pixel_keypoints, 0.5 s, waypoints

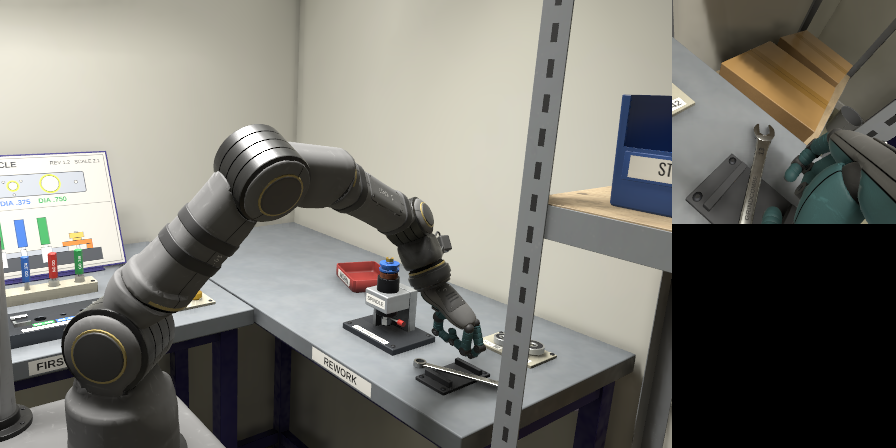R 187 196 960, 1 86 51, 62 39 -68, 16, tips 14 19 90, 14 60 91, 5 36 62. Base. Camera 466, 4 -97 -24

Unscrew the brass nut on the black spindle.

R626588500610674497626689502t500504500i501495500m500500500 B500500500
